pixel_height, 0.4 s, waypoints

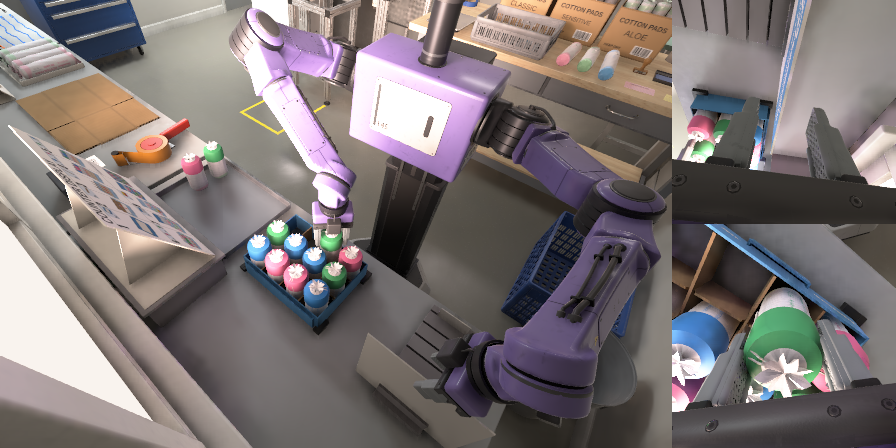R 20 684 512, 0 100 0, 100 0 9, 60. L 178 537 141, -25 95 21, -64 0 -77, 45. Base. Camera 808, 4 77 63, 100 -5 0

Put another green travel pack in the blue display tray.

R330245093499500500495 L433374271 B500500500
